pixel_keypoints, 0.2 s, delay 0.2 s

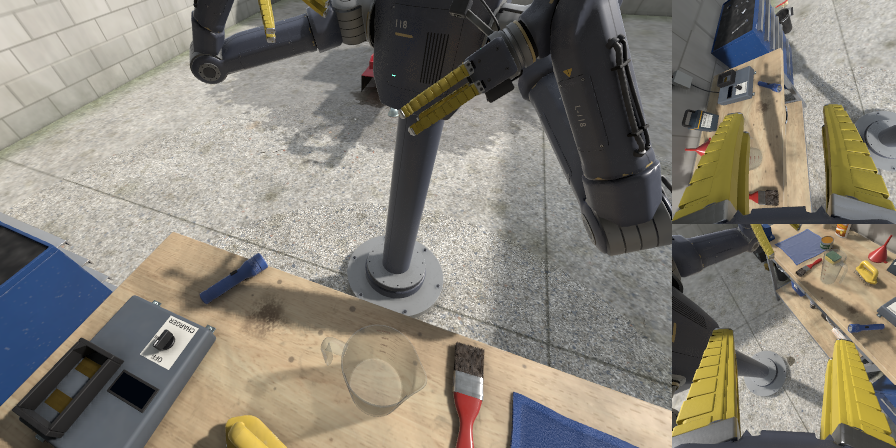R -77 -439 659, 53 85 7, -83 53 -16, 110. L 129 -182 511, -75 40 53, 34 -45 82, 92. Camera 636, -5 -66 -75

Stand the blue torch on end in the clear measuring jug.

R435134500489182500439219500 L583312571524366524521393554
